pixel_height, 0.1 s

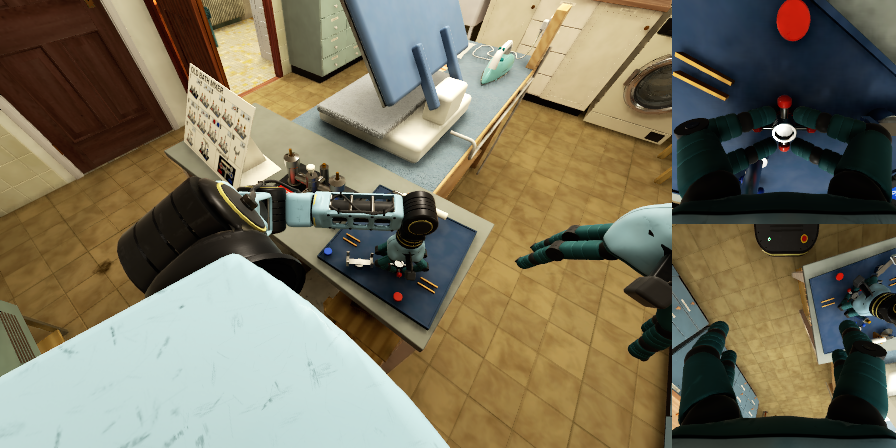R 301 301 121, 0 100 0, -59 0 81, 112, tips 19 -66 131, 19 66 131, -19 66 131, -19 -66 131. L 161 617 316, 1 100 0, -100 1 9, 14, tips 19 16 109, 19 -15 109, -19 -15 108, -19 15 108. Base. Head 54 53. Camera 633, 0 80 59, 100 0 0

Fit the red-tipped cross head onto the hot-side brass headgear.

R586291332 L397266015500500500501t500498500i500501501m500501501r500499501 B500500500
